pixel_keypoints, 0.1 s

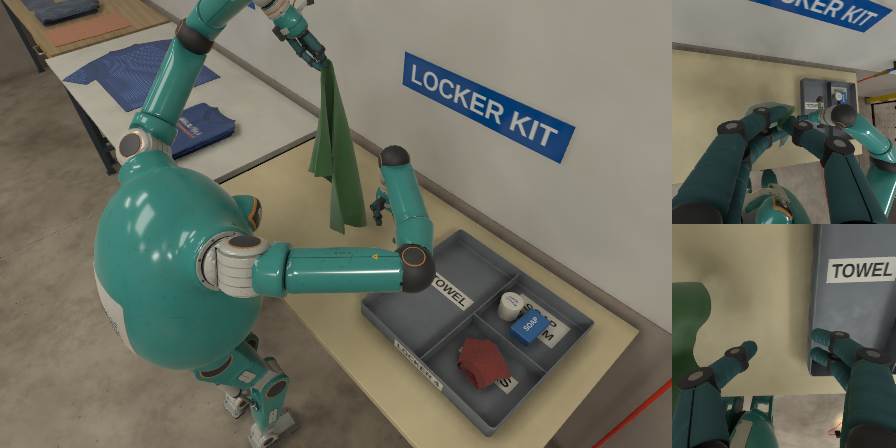R 144 14 1202, 3 69 72, 64 54 -55, 58, tips 0 -38 145, 12 37 146, -12 37 146. L -36 -386 1045, 57 51 64, 54 36 -76, 0, tips 0 6 145, 12 -5 147, -12 -2 147. Base. Camera 1856, -3 -70 -72

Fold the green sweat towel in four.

R546451533535487532556511530t500500500i500500500m500500500 L444209540478267535473265539t500473483i500522488m500522487 B500500500
